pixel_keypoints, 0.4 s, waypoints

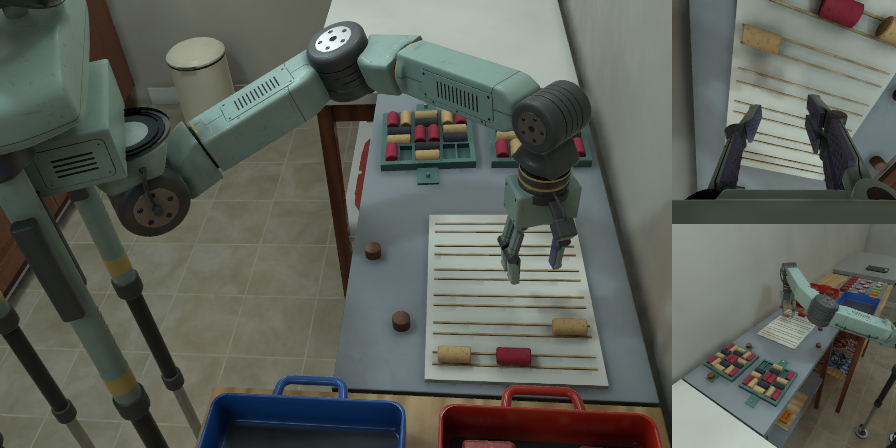R 282 53 971, 11 74 67, -98 18 -4, 54. Base. Camera 795, -11 -74 -66

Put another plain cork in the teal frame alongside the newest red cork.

R743515443760610440704611455 B500500500
